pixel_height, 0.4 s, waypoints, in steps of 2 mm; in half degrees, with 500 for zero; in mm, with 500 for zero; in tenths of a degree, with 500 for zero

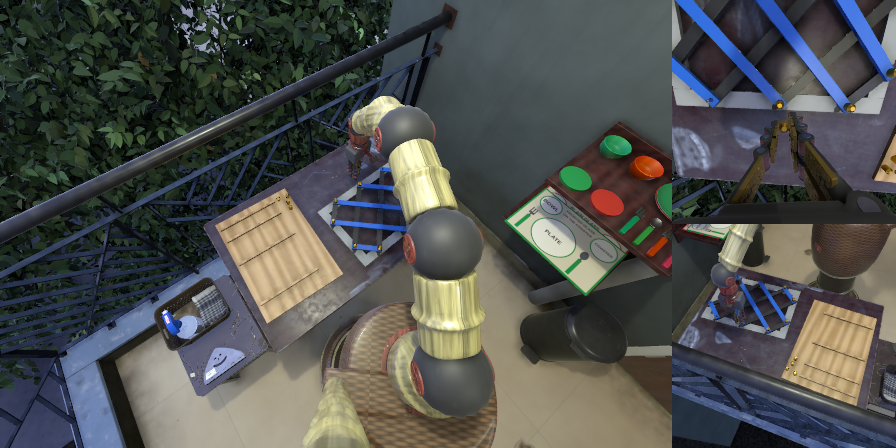R 82 969 689, 0 100 -1, -72 -1 -70, 14. Base. Camera 1682, 0 91 42, 100 0 0

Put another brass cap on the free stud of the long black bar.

R375163356501499500486 B500500500
